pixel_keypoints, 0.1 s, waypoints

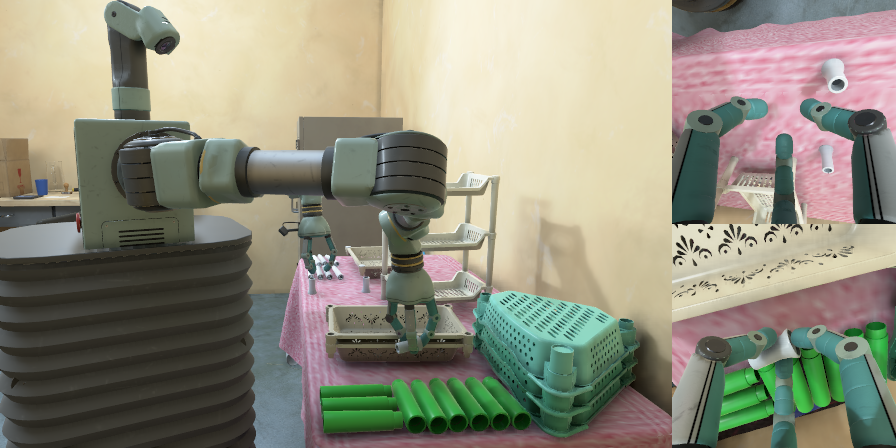R 150 227 913, 11 97 22, 75 6 -66, 19, tips 0 -16 146, 14 8 145, -17 10 146. L -54 127 1373, 9 100 2, -47 2 88, 35, tips 0 26 147, 22 -13 147, -22 -12 146. Base. Camera 459, 1 -98 -17

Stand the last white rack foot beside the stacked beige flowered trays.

R568561512563642519572649528t500506497i496498498m507493497 L481494467485559455489556450i500500500m501501500 B500500500
